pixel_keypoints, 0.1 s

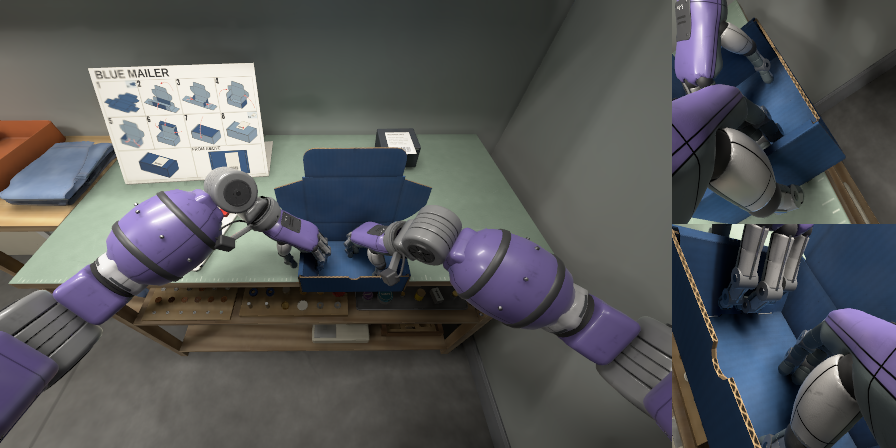R 62 87 582, 0 64 77, -65 -59 48, 59, tips 15 10 124, 21 85 126, 4 84 125, -12 86 121. L -76 85 561, -6 64 76, -100 -3 -5, 37, tips 15 -33 125, 21 -84 125, 4 -85 126, -13 -81 122. Base. Head 0 50. Camera 519, 0 -64 -77

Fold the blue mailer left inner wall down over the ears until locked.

R532511513541579505515542512t501500501i500500500m500501500r500500500 L459504500451556500474557500t500497500i500501500m500501499r500502500 B500500500
